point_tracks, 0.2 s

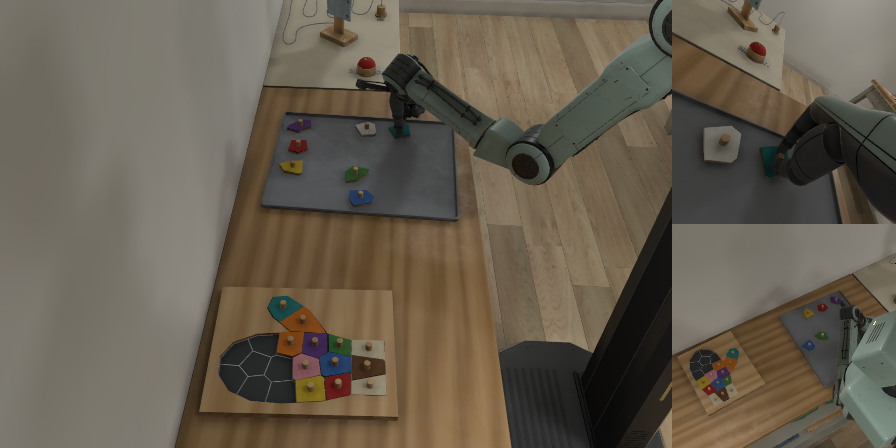R 168 -256 1720, -1 70 72, 35 -67 66, 0, tips 20 41 149, 21 69 151, 7 52 89, -13 49 79. Base. Camera 1046, 1 -72 -70
0: (404.3, 83.6, 1.634)
1: (399.4, 125.4, 1.713)
2: (401.6, 120.9, 1.727)
3: (0.020, 0.041, 0.149)
4: (0.021, 0.069, 0.151)
5: (0.007, 0.052, 0.089)
6: (-0.013, 0.049, 0.079)
base: (0.000, 0.000, 0.000)

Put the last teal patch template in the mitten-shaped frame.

0: (404.3, 83.8, 1.635)
1: (399.4, 125.6, 1.714)
2: (401.6, 121.1, 1.727)
3: (0.020, 0.042, 0.148)
4: (0.022, 0.067, 0.150)
5: (0.008, 0.052, 0.086)
6: (-0.013, 0.049, 0.076)
